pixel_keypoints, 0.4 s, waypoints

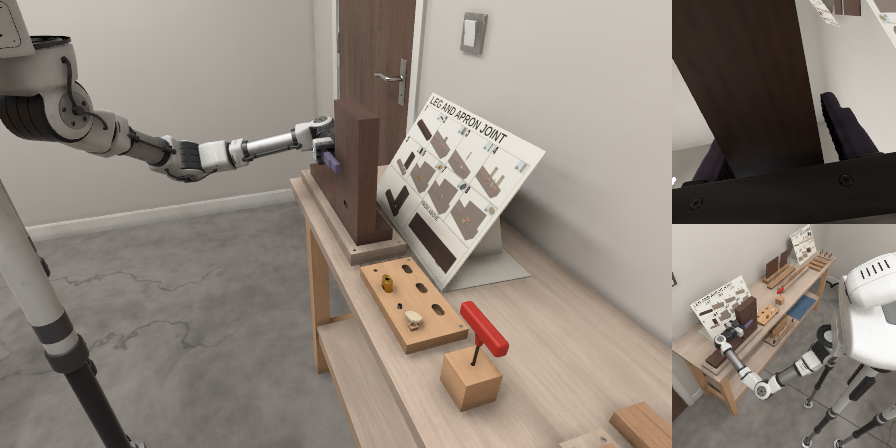R 35 -124 846, 30 49 -82, 96 -17 24, 62. Base. Camera 507, -2 -86 -52

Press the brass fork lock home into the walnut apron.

R498380510494412510533403512 B500500500
